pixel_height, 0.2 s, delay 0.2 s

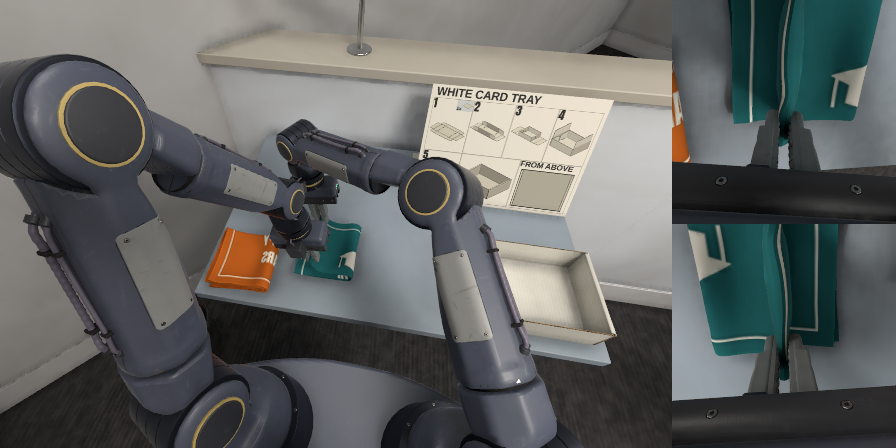R -35 625 467, 17 98 -12, -97 19 15, 8. L -53 625 361, 20 98 5, 97 -18 -18, 8. Base. Camera 694, 0 81 59, 100 0 0

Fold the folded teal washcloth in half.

R315223041498499492497 L306260041499501493496 B500500500
